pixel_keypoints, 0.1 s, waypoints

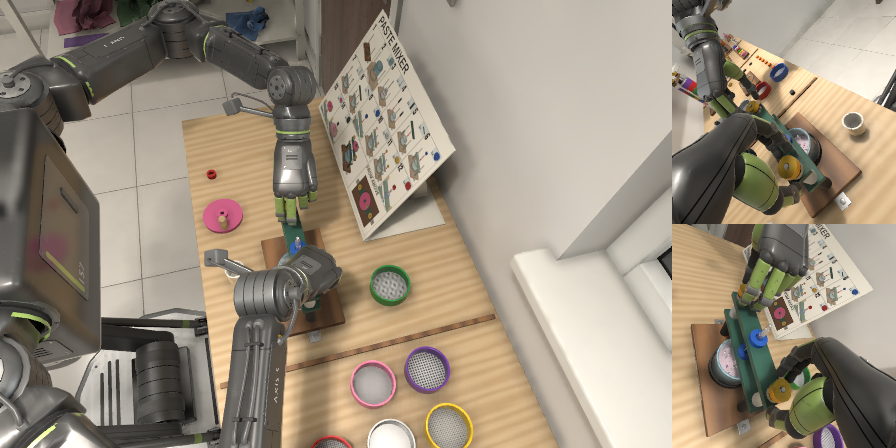R -49 107 821, -1 51 86, 51 -74 45, 37, tips 15 21 124, 23 73 125, 6 73 125, -10 41 63, -22 39 56. L -90 -35 909, -2 55 83, -3 -84 55, 39, tips 15 -20 124, 24 -74 126, 6 -74 126, -10 -41 63, -21 -39 58. Base. Camera 916, 2 -53 -85

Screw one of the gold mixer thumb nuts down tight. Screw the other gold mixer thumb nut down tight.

R469544498467612499474570500t500500500i500500500m500500500r500500500l500500502 L446409501447455497456487503t499501500i500500500m500501500r500500501l500500501 B500500500
